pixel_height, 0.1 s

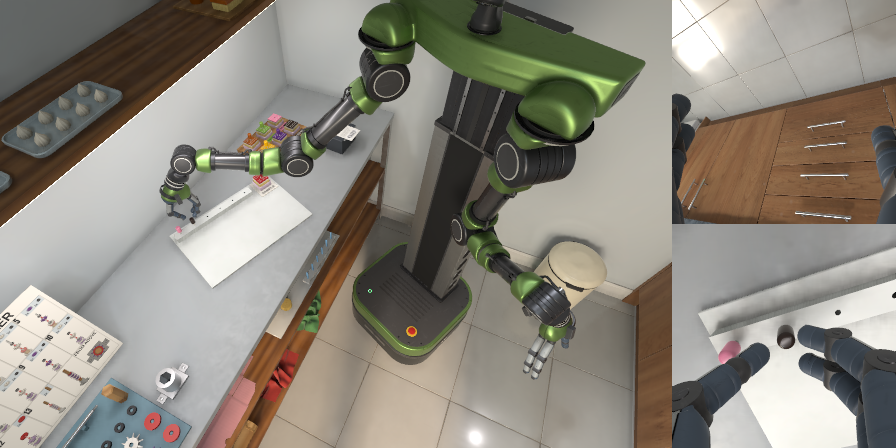R -546 1029 804, 1 100 0, 86 -1 51, 20, tips 0 -19 146, 12 18 147, -12 18 147. L 532 1021 300, 9 90 -42, 84 16 52, 126, tips 0 75 145, 12 -74 147, -12 -74 147. Base. Camera 1119, -2 81 59, 100 3 0

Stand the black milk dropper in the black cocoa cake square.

R187213087500500500501t500500500i500500500m500500500 L547356094500500500500 B500500500
